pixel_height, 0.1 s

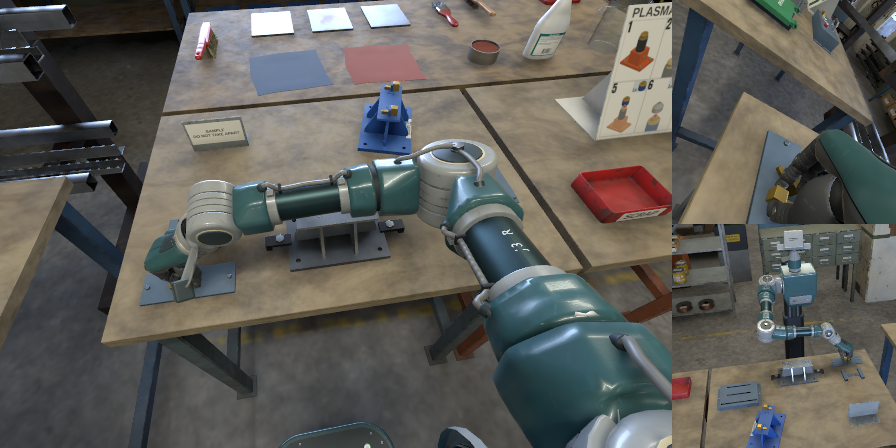R -272 531 254, -2 100 0, -100 -2 7, 3, tips 15 33 125, 15 59 127, 6 43 74, -10 40 66, -21 39 59. Base. Head -10 54. Camera 556, 0 81 59, 100 0 0

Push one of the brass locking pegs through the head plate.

R187281024500500500497t501510496i502490496m500500497r500500497l500500497 B500500500 E500500
